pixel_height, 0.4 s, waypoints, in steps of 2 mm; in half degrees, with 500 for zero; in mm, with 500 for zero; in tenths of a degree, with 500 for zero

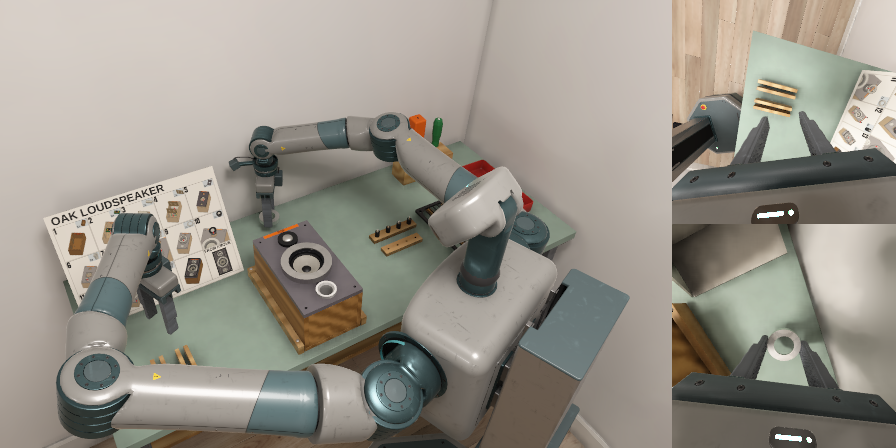R -174 1144 1278, 0 100 0, 0 0 100, 59. L -355 1003 780, 0 100 0, -80 0 60, 56. Base. Camera 1990, 1 68 74, 100 -2 0

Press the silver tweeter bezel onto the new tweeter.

R275196494500524499490 L160318494500500500500 B500500500
